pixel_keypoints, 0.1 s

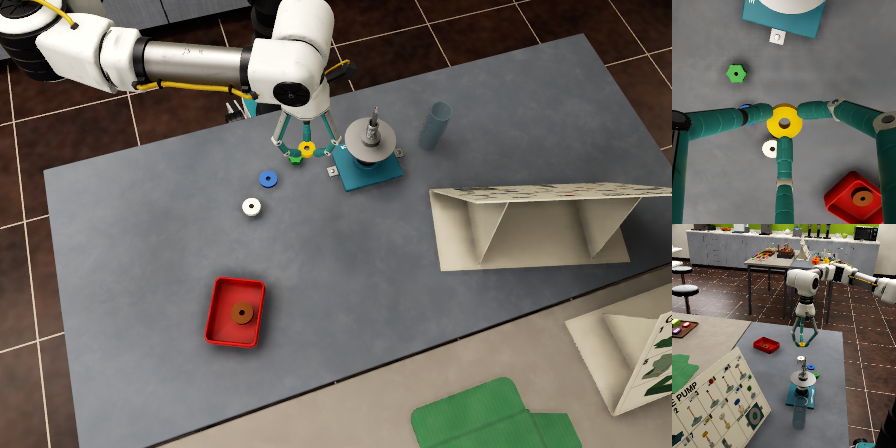R -55 -146 905, -4 37 93, 4 93 -37, 25, tips 0 -18 199, 17 10 199, -17 11 199. Base. Camera 1791, 4 -37 -93

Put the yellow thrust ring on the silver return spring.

R490283443488337447489359453t500513496i483489493m517490493 B500500500
